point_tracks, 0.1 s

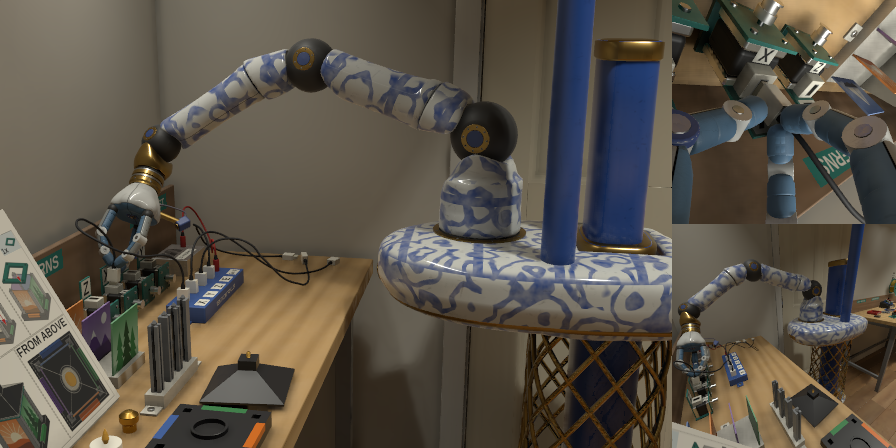R -387 65 1410, -22 87 -45, -5 -47 -88, 8, tips 0 -21 147, 7 2 144, -8 1 144. Base. Camera 510, 0 -97 -25
0: (137.8, 201.7, 1.465)
1: (117.6, 263.3, 1.423)
2: (112.9, 256.4, 1.398)
3: (0.000, -0.021, 0.147)
4: (0.007, 0.002, 0.144)
5: (-0.008, 0.001, 0.144)
base: (0.000, 0.000, 0.000)

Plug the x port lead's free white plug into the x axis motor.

0: (137.6, 203.3, 1.465)
1: (117.4, 264.7, 1.422)
2: (113.1, 258.4, 1.400)
4: (-0.006, 0.000, 0.137)
5: (0.006, 0.000, 0.137)
